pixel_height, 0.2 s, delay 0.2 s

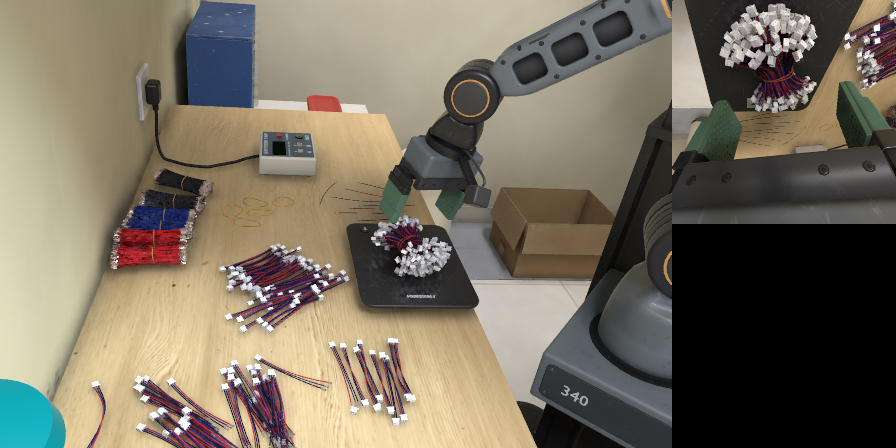R 156 412 760, -22 97 9, -87 -16 -47, 94. Camera 523, 4 51 86, 100 -8 0

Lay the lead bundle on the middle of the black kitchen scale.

R425174164500500500500
